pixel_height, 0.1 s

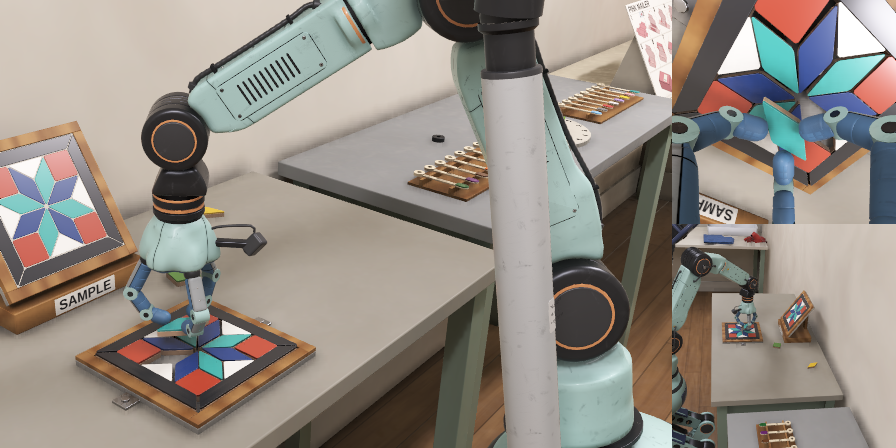R -165 554 923, -1 100 1, -49 0 -87, 28, tips 0 -23 133, 19 10 132, -18 10 133. Base. Camera 597, 2 40 91, 100 -5 0

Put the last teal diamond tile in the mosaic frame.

R167339036499499500484t500501500i496498498m502500499
